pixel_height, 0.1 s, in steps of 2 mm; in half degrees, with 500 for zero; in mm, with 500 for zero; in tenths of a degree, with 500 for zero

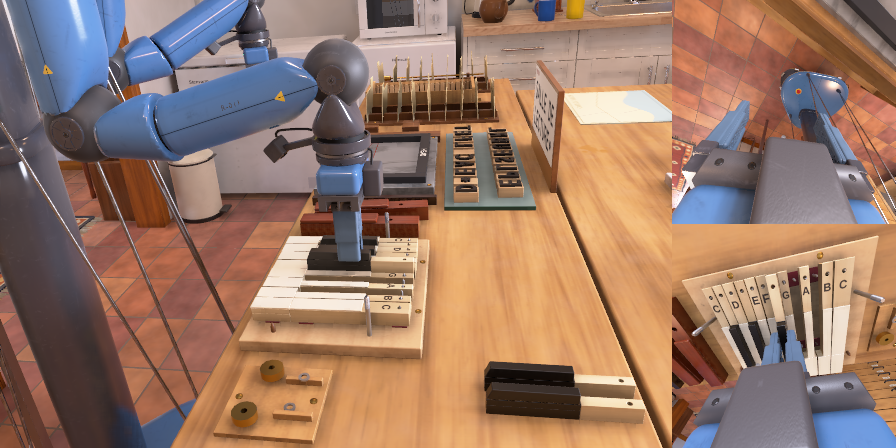R -11 346 650, 0 100 0, -18 0 -98, 10. L -186 284 1236, 0 100 0, 17 0 -99, 94. Base. Camera 1294, -4 43 90, 100 9 0

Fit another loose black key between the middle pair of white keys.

R350254469500500500497 L262103505 B500500500
